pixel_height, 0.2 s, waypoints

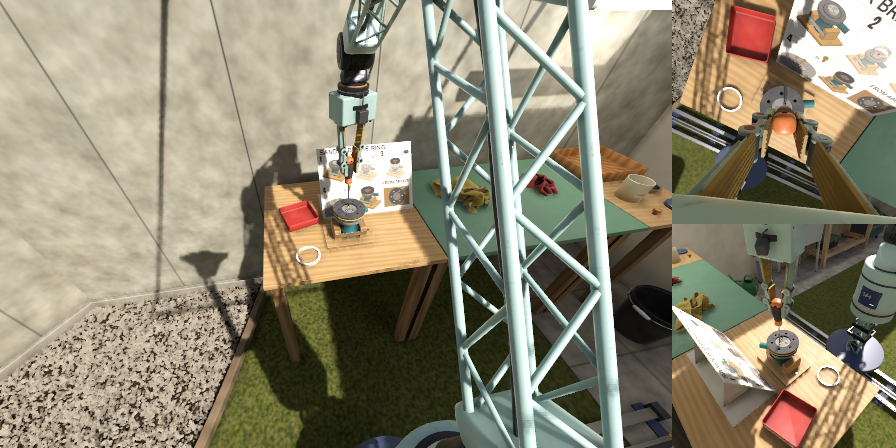R 47 467 812, -1 100 0, 85 1 52, 32. Base. Camera 778, 0 67 74, 100 0 0

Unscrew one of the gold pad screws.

R349166309500459499491 B500500500
